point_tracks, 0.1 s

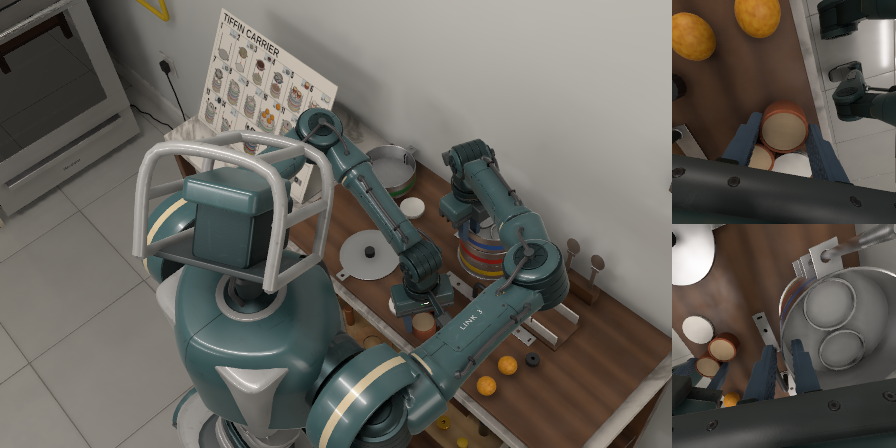R 262 13 1523, 12 61 78, 82 -51 27, 18. L 173 194 1531, 11 62 78, -97 22 -4, 49. Base. Camera 1378, -10 -61 -78
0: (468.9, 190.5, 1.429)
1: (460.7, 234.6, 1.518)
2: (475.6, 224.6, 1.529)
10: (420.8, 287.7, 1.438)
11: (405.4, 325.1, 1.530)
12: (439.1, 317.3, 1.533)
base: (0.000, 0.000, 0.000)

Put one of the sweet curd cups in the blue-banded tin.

0: (469.0, 189.4, 1.427)
1: (460.7, 233.7, 1.516)
2: (475.7, 223.7, 1.526)
10: (420.8, 287.7, 1.438)
11: (407.8, 324.5, 1.530)
12: (436.7, 317.8, 1.532)
